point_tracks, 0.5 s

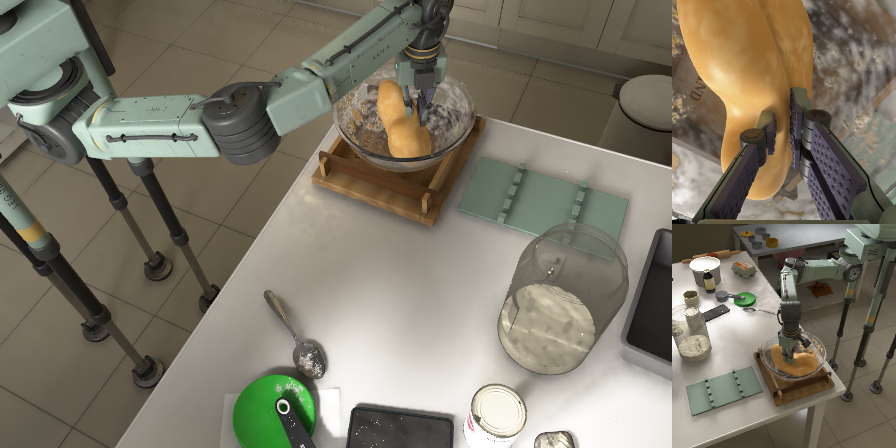R 155 -216 1136, 4 59 81, 99 -11 3, 10. Base. Camera 912, -6 -59 -81
0: (419.1, 62.6, 1.039)
1: (407.0, 113.3, 1.136)
2: (422.2, 111.6, 1.136)
base: (0.000, 0.000, 0.000)

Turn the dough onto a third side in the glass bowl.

0: (410.7, 25.1, 0.997)
1: (402.5, 80.7, 1.094)
2: (413.4, 79.5, 1.094)
base: (0.000, 0.000, 0.001)
